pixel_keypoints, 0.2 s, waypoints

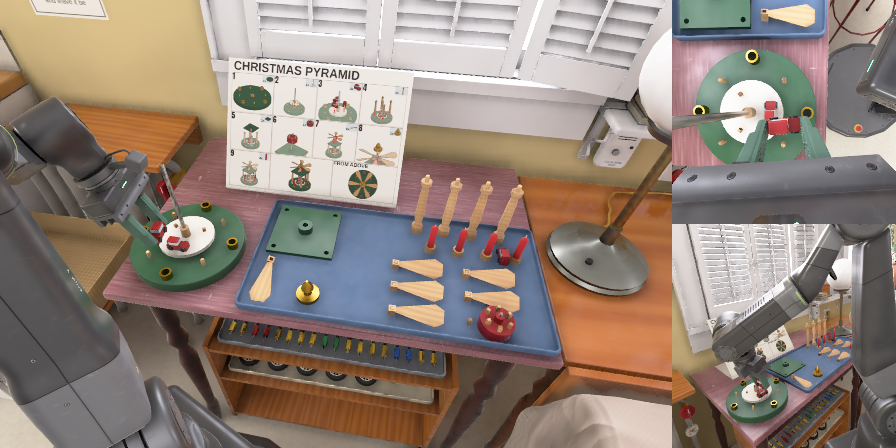R -333 11 735, 34 66 67, -7 72 -69, 39. Base. Camera 643, 1 -71 -70

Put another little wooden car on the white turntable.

R277407573325472546306498557 B500500500
